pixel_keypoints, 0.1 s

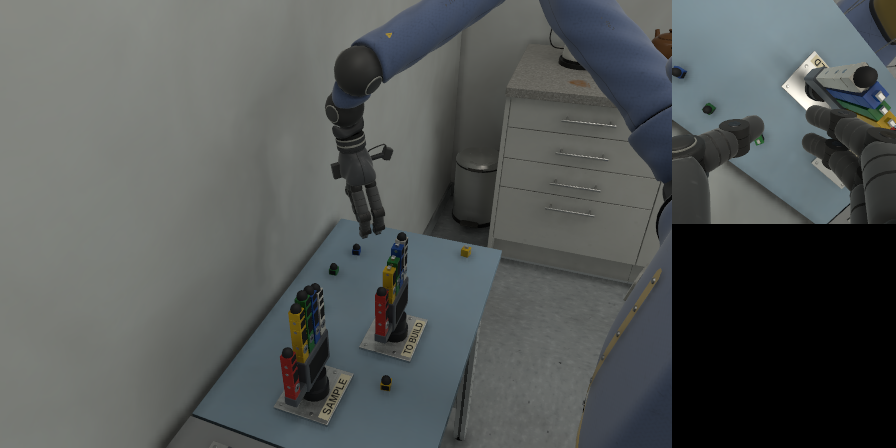R 64 -6 1247, 18 84 50, 28 45 -85, 39, tips 0 -31 176, 15 31 179, -15 30 178. Base. Camera 941, -4 -83 -55

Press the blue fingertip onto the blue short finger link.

R518432564524491560527508566t500500500i500500500m500500500 B500500500
